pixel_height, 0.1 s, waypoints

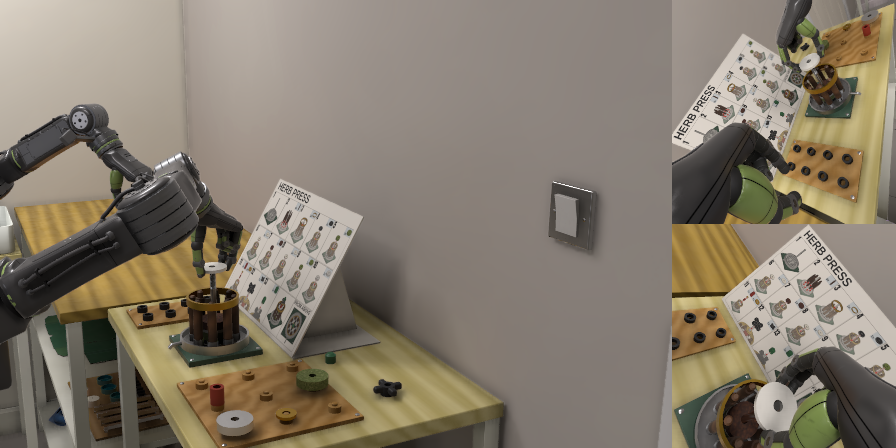R -231 454 1473, -1 100 0, 56 0 83, 47, tips 16 13 124, 24 75 125, 6 74 125, -10 43 56, -22 42 51. L -438 400 1688, 0 100 0, -95 0 32, 12, tips 15 -28 124, 15 -66 126, 7 -43 74, -10 -40 66, -21 -39 60. Base. Camera 614, 0 24 97, 100 0 0

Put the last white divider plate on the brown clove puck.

R214280130499501499486t501514499i499494499m500493497r500500500l501499500 L131211215500500500501t500500500i500500500m500500500r500500500l500500500 B500500500
